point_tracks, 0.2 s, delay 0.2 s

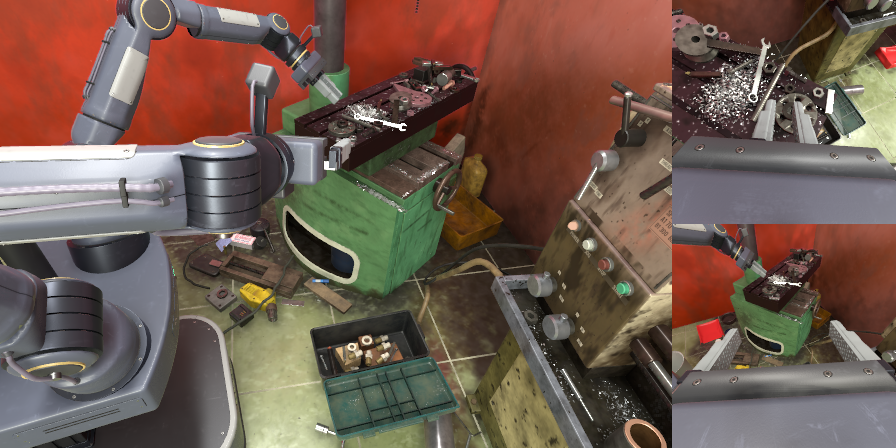R -46 -110 555, 24 -34 91, 97 11 -22, 110. L -2 -346 1091, 71 64 29, -30 65 -70, 20. Camera 1320, 3 -74 -67
0: (267.0, 160.6, 0.446)
1: (257.7, 140.1, 0.569)
2: (347.4, 146.6, 0.541)
10: (301.8, 61.8, 1.056)
11: (332.1, 98.5, 1.077)
12: (336.6, 92.2, 1.105)

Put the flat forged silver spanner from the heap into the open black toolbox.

0: (267.1, 160.7, 0.446)
1: (257.7, 140.1, 0.569)
2: (347.4, 146.6, 0.541)
10: (328.5, 70.1, 1.098)
11: (356.5, 105.8, 1.116)
12: (361.0, 99.4, 1.143)
